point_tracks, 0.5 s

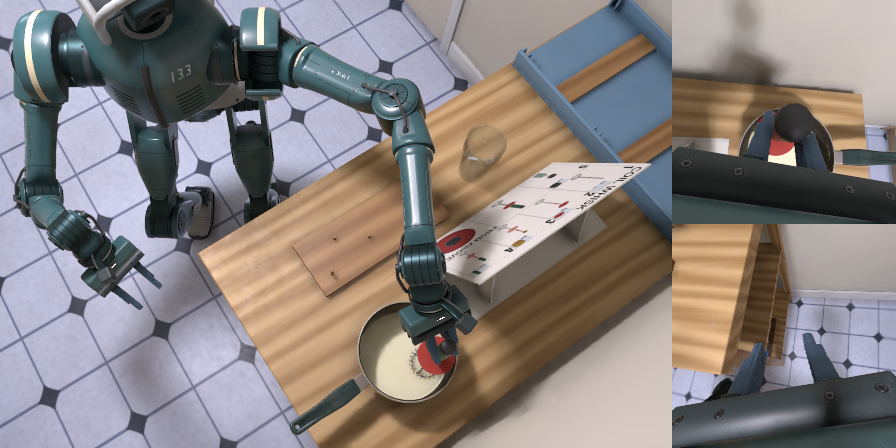R -387 141 1262, 49 62 61, -62 74 -26, 45. L 192 227 1101, 26 78 57, -90 41 -15, 24. Base. Camera 1331, 1 -33 -94
0: (102.7, 257.6, 1.188)
1: (155.9, 280.1, 1.270)
2: (133.7, 304.6, 1.254)
10: (431.4, 303.4, 1.032)
11: (432.2, 356.5, 1.098)
12: (454.0, 345.4, 1.104)
base: (0.000, 0.000, 0.000)

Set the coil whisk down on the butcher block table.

0: (102.7, 257.6, 1.188)
1: (155.9, 280.1, 1.270)
2: (133.6, 304.6, 1.254)
10: (418.1, 297.6, 1.026)
11: (425.4, 348.5, 1.093)
12: (436.0, 343.2, 1.096)
